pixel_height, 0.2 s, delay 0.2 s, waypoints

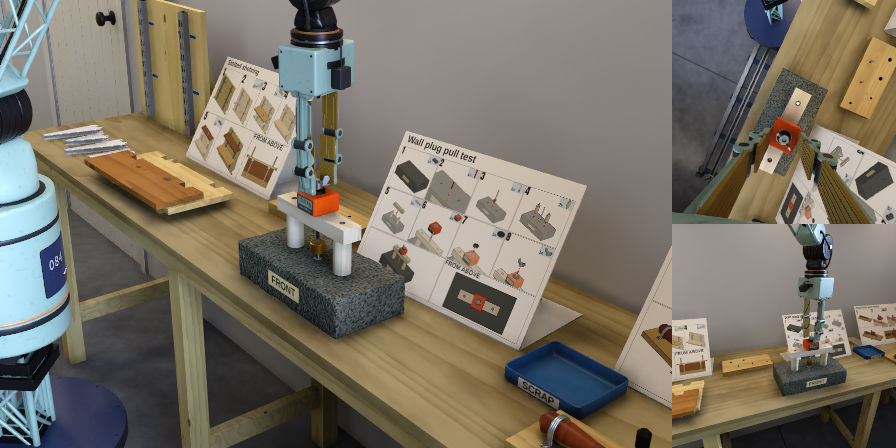R -30 525 1452, 0 100 0, 57 -1 82, 53. Base. Camera 766, 0 39 92, 100 -1 0

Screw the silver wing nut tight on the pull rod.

R317175240500501500460 B500500500
